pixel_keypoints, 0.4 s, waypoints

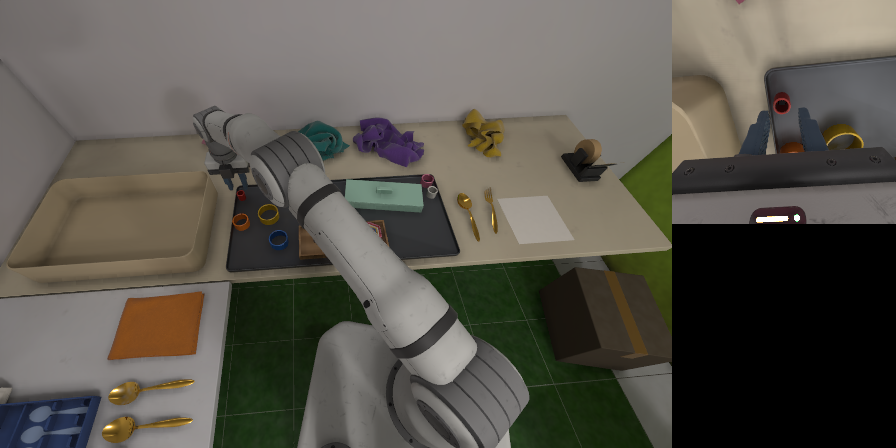R -300 -119 910, 1 56 83, 100 -7 4, 33. Camera 1559, 0 -56 -83

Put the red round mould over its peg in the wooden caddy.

R393412541396454537412452537
